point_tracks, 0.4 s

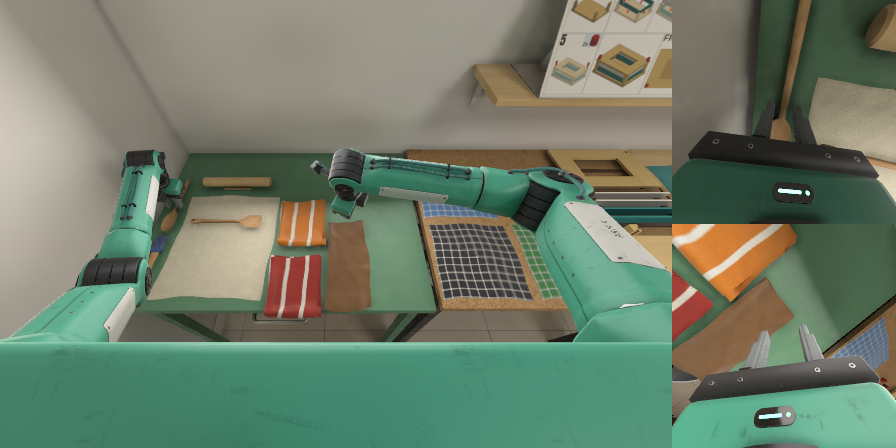R 41 -47 730, 8 29 95, 40 -89 24, 44. L -564 -70 898, -16 48 86, 99 9 13, 28. Base. Head 0 55. Camera 1506, 0 -57 -82
0: (348.0, 188.6, 0.615)
1: (345.1, 216.2, 0.722)
2: (353.8, 196.7, 0.737)
10: (158.1, 181.9, 0.794)
11: (180.4, 203.7, 0.901)
12: (165.9, 202.4, 0.895)
base: (0.000, 0.000, 0.000)
head: (0.000, 0.961)

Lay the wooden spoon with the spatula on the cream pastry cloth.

0: (348.0, 188.6, 0.616)
1: (345.1, 216.2, 0.722)
2: (353.7, 196.7, 0.737)
10: (159.2, 184.0, 0.801)
11: (181.3, 205.4, 0.908)
12: (166.8, 204.1, 0.902)
